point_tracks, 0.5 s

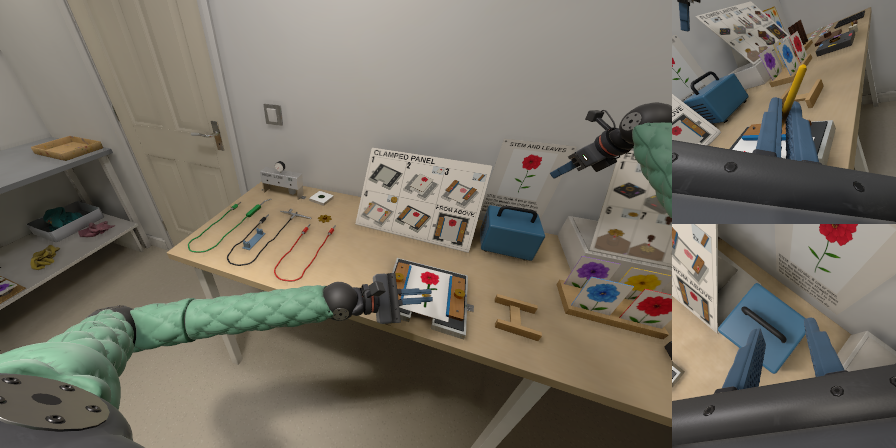R 647 -152 813, -14 30 94, 89 -38 26, 40. L 215 171 678, 100 -4 6, 6 96 -27, 6. Base. Head 25 35. Camera 660, 0 -81 -58
0: (604.6, 146.2, 0.700)
1: (554.0, 173.2, 0.805)
2: (568.4, 166.2, 0.820)
10: (375.3, 297.7, 0.670)
11: (425.8, 300.3, 0.674)
12: (424.2, 289.0, 0.682)
base: (0.000, 0.000, 0.000)
head: (0.437, 0.612)

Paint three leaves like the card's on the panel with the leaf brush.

0: (604.2, 146.2, 0.701)
1: (553.7, 173.3, 0.806)
2: (568.1, 166.2, 0.821)
10: (369.3, 306.7, 0.666)
11: (420.0, 307.9, 0.671)
12: (418.8, 299.1, 0.676)
base: (0.000, 0.000, -0.001)
